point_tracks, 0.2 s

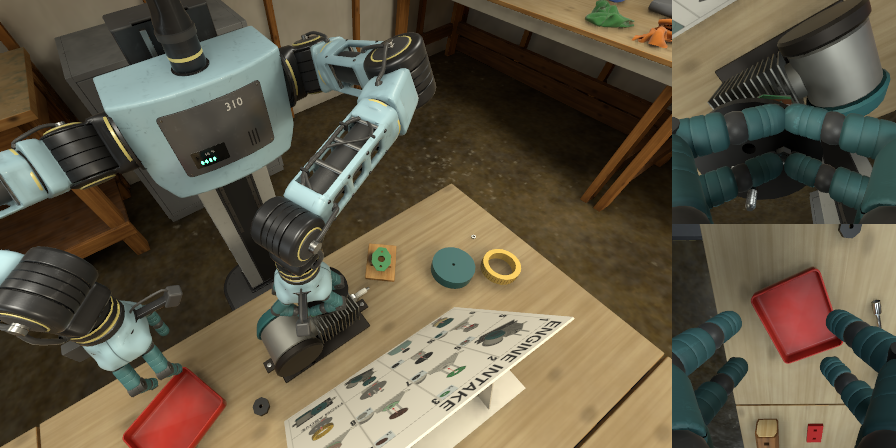R -273 199 511, 8 60 79, 54 64 -54, 54, tips 18 -35 131, 19 35 131, -19 34 131, -19 -35 131. L -43 141 578, 6 60 80, -99 10 0, 0, tips 19 6 106, 19 -6 106, -19 -8 109, -19 8 109. Base. Camera 723, -7 -60 -79
0: (107.1, 325.6, 0.415)
1: (149.6, 334.2, 0.531)
2: (161.9, 375.5, 0.491)
3: (0.018, -0.035, 0.131)
4: (0.019, 0.035, 0.131)
5: (-0.019, 0.034, 0.131)
6: (-0.019, -0.035, 0.131)
10: (300.1, 271.0, 0.482)
11: (304.5, 305.4, 0.578)
12: (316.0, 304.2, 0.578)
13: (0.019, 0.006, 0.106)
14: (0.019, -0.006, 0.106)
15: (-0.019, -0.008, 0.109)
16: (-0.019, 0.008, 0.109)
base: (0.000, 0.000, 0.000)

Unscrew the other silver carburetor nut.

0: (107.3, 325.6, 0.416)
1: (149.7, 334.2, 0.531)
2: (162.1, 375.6, 0.491)
5: (-0.019, 0.035, 0.131)
10: (300.3, 270.8, 0.483)
11: (303.5, 305.5, 0.579)
12: (317.4, 304.1, 0.579)
13: (0.019, 0.011, 0.108)
14: (0.019, -0.011, 0.108)
15: (-0.019, -0.006, 0.107)
16: (-0.019, 0.007, 0.107)
